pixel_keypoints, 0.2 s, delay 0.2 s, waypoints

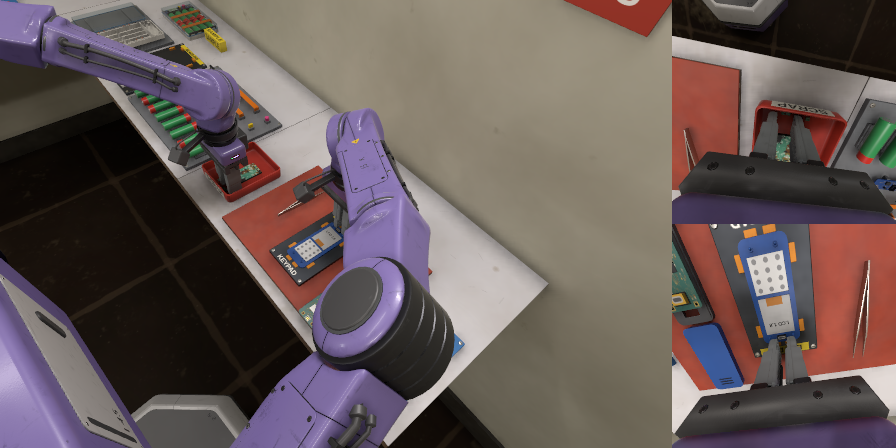R 17 -1 746, -6 60 80, -64 -64 43, 11. L -217 -86 809, -6 60 80, -64 -64 43, 21. Base. Camera 1406, 6 -60 -80

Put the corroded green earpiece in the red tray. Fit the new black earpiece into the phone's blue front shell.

R514433502515508499500488504 L383364492390424491398439495 B500500500
